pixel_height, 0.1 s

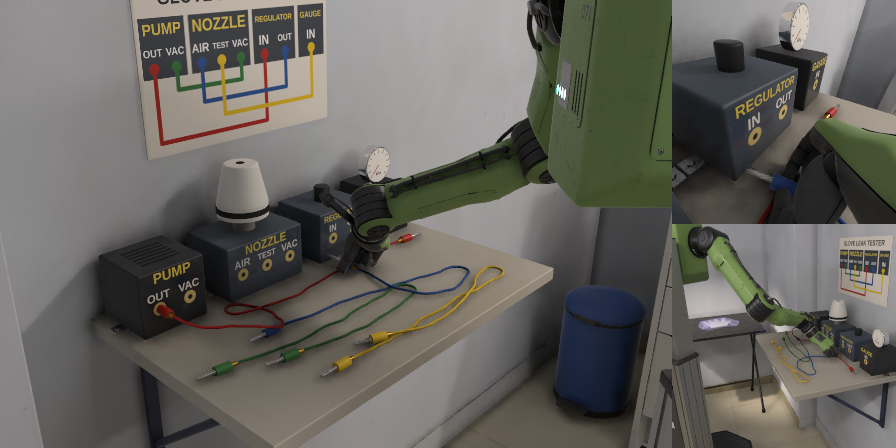R 17 571 1198, -41 89 20, 49 3 87, 2, tips 18 33 106, 18 57 108, 7 44 68, -10 41 60. Base. Camera 570, 0 37 93, 100 1 0

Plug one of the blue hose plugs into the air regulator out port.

R347267000500500500498t501511495i502488493m500500497r500501497 B500500500
